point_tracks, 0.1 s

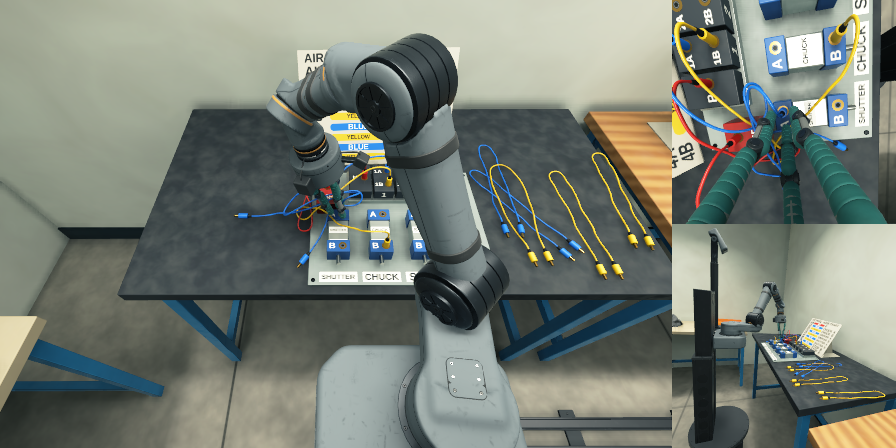R 3 -38 777, 24 52 82, 56 61 -56, 25. Base. Head 0 55. Camera 689, 0 -57 -82
0: (322.8, 175.1, 0.679)
1: (331.0, 201.9, 0.789)
2: (341.7, 212.9, 0.764)
base: (0.000, 0.000, 0.000)
head: (-0.002, 0.960)

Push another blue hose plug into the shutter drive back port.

0: (321.2, 170.8, 0.668)
1: (329.9, 198.6, 0.779)
2: (340.6, 209.7, 0.754)
